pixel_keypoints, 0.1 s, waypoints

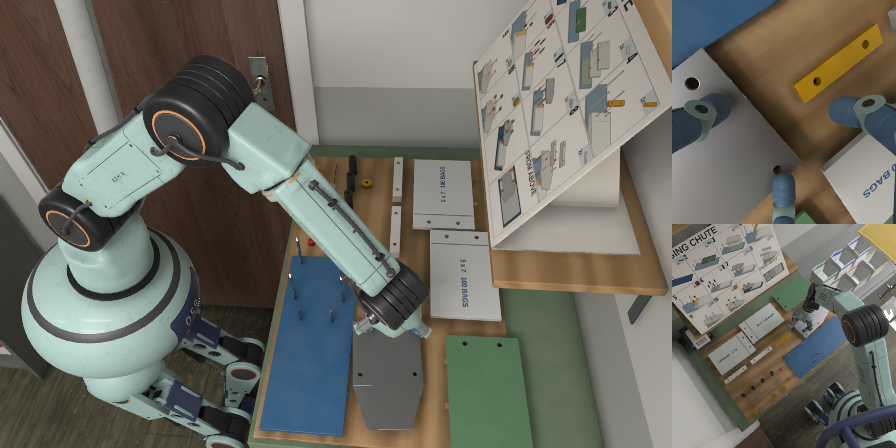R 105 163 1007, 10 26 96, 90 -44 3, 72, tips 0 -47 146, 37 21 146, -37 21 146. Base. Camera 932, -6 -65 -76

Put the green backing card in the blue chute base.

R557622500529653500583612500t500494500i510505500m490506500 B501500500
